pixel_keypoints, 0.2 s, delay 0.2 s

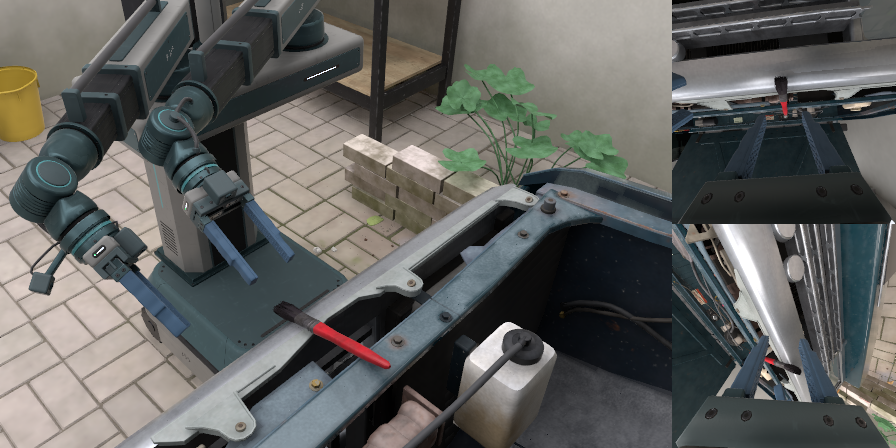R -202 128 800, 70 72 5, -15 8 99, 44. L -91 53 837, 63 74 -23, 71 -44 55, 53. Camera 1497, 0 -78 -62

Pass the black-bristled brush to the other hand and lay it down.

R275549500 L377457504451536505407576502
